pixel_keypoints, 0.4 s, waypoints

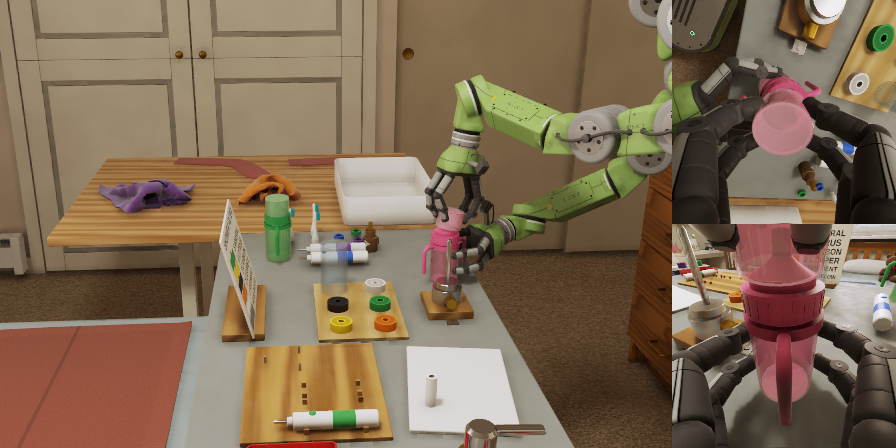R 240 72 1714, -83 33 -45, -55 -30 78, 53, tips 18 -34 146, 18 34 146, -18 34 146, -18 -34 146. L 245 -20 1682, -16 96 24, -92 -5 -40, 32, tips 19 23 145, 18 -25 145, -18 -25 145, -18 24 145. Base. Camera 1517, 0 -94 -35

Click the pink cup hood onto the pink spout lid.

R649520500617554504600542497t500527491i501461487m501461487r501539485 L623404500604485502619487499t499466482i500551468m500550470r500452470 B500500500
